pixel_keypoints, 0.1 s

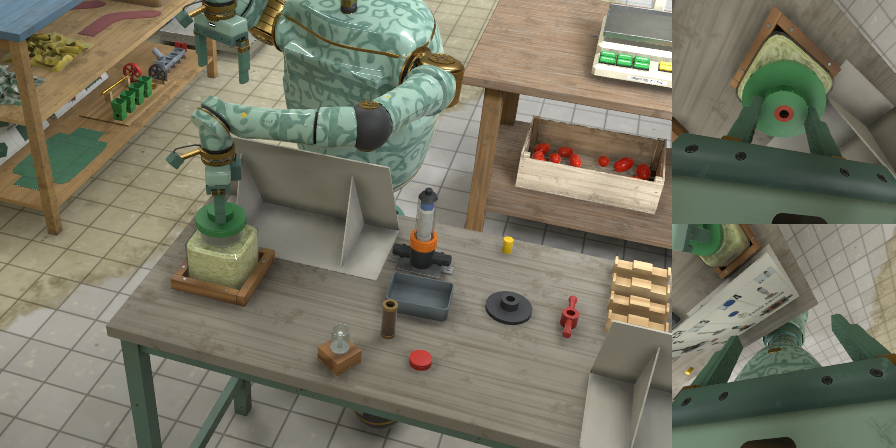R -238 -328 1855, -3 81 59, -78 -39 49, 110. L -235 -31 1790, -3 81 59, -10 -59 80, 52. Base. Camera 2009, 3 -81 -59

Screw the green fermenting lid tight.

R384187500 L383402500389463497379488502 B500500500
